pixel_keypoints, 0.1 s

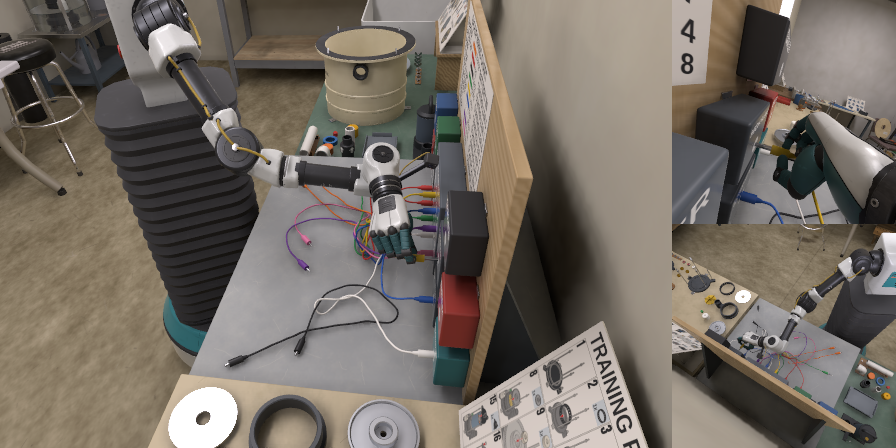R 145 75 881, 34 94 10, -25 19 -95, 1, tips 18 34 107, 19 56 107, 6 45 63, -10 43 56, -22 42 51. Base. Camera 1583, -5 -77 -64

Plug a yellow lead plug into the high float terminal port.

R558470499579557496578560502t502520487i504482488m500500500r500499500l500500500 B500500500
